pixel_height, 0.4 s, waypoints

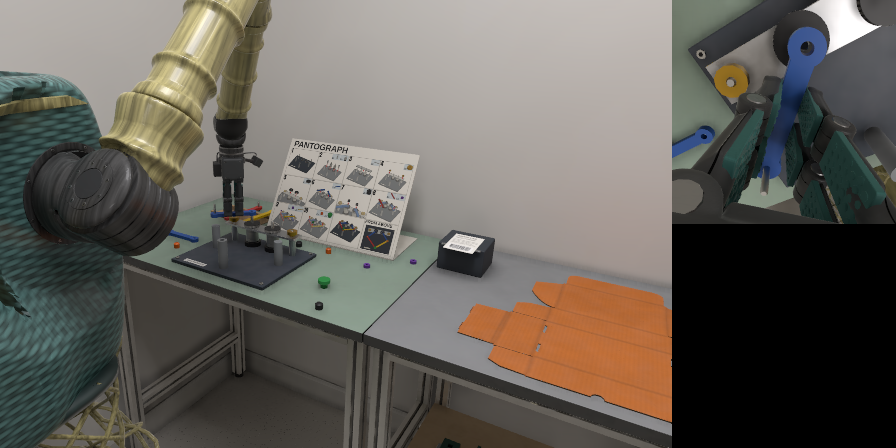R -268 443 1321, -1 100 0, 26 0 -97, 15. Base. Camera 563, 1 34 94, 100 -3 0

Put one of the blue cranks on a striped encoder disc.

R233210111500501500485 B500500500
